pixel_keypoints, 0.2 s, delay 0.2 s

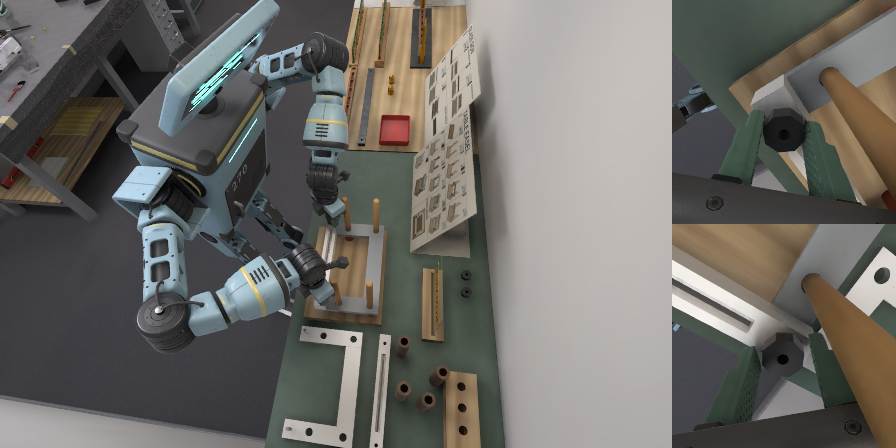R -46 198 994, 10 52 85, 60 65 -46, 40. L -14 -16 1120, 10 52 85, 61 65 -46, 32. Base. Camera 1084, -9 -52 -85

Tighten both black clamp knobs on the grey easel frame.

R476579500481600491485608509 L490458500496494507493488493 B500500500
